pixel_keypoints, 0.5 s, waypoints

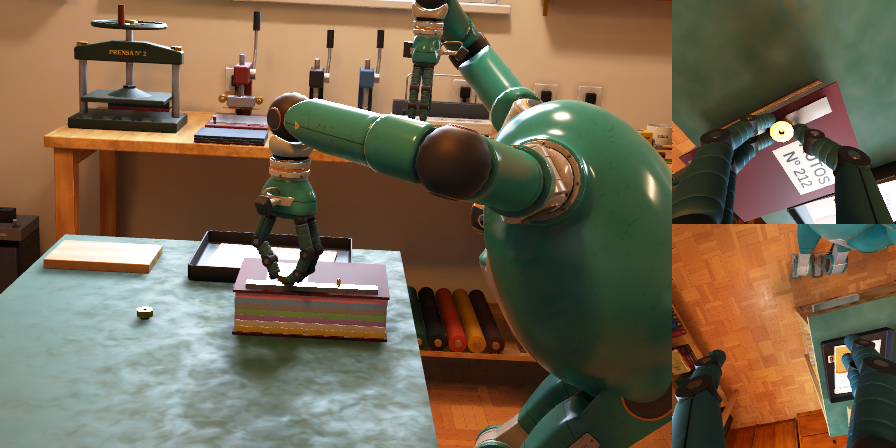R 175 -234 1965, -5 97 25, -21 23 -95, 126, tips 0 -75 146, 12 74 147, -12 74 147. L -77 72 1461, -6 97 25, -86 -17 47, 18, tips 0 18 145, 12 -17 147, -12 -17 147. Base. Camera 538, 5 -97 -25

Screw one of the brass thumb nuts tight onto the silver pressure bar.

R589238500 L452453498433571484463566513t500506501i500493500m500493500 B500500500
